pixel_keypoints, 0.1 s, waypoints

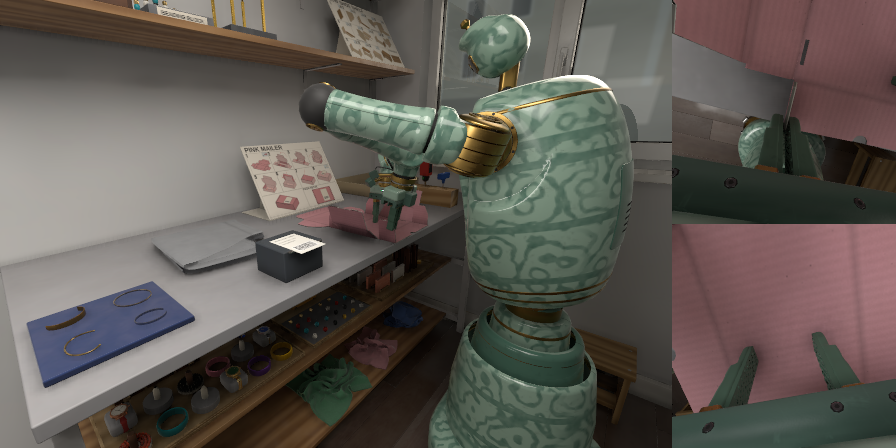R 166 -10 1103, -8 98 19, -77 -18 61, 58. L 163 4 925, -14 89 43, 64 -25 73, 5. Base. Camera 338, -2 -95 -30

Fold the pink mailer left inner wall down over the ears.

R550447503556501502537495503 L563443501557498504551502497 B500500500
